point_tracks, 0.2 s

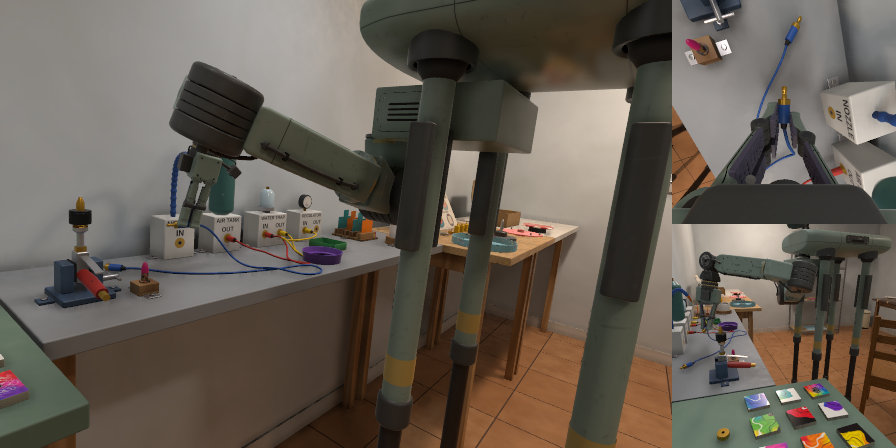R -325 -13 860, -30 94 13, -54 -28 79, 13. Base. Camera 259, 9 -99 -14
0: (201.6, 164.8, 0.845)
1: (189.2, 219.3, 0.847)
2: (185.5, 215.2, 0.874)
base: (0.000, 0.000, 0.000)

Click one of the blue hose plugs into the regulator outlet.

0: (223.0, 155.3, 0.872)
1: (209.0, 206.4, 0.889)
2: (207.7, 203.7, 0.906)
